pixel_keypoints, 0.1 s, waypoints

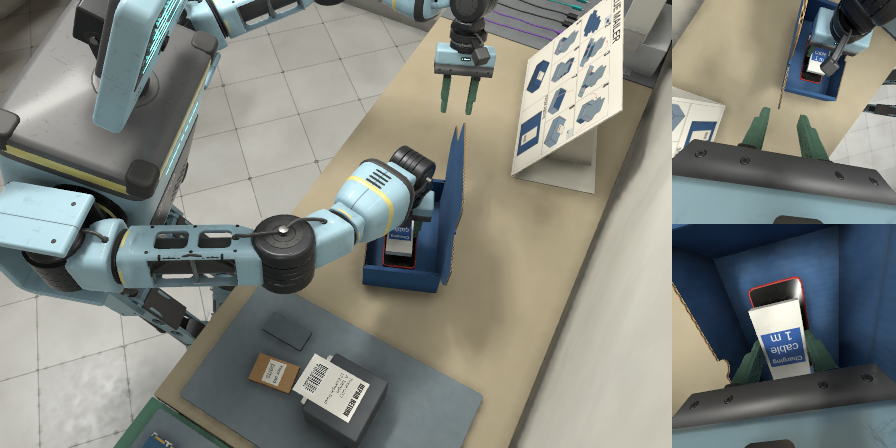R 140 12 1212, 1 54 84, 99 10 -7, 54. L 245 -239 1142, -3 81 58, -99 -10 8, 39. Base. Camera 1072, -2 -54 -84

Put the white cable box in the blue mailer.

R567466514548511512577515513 L628237501 B500500500
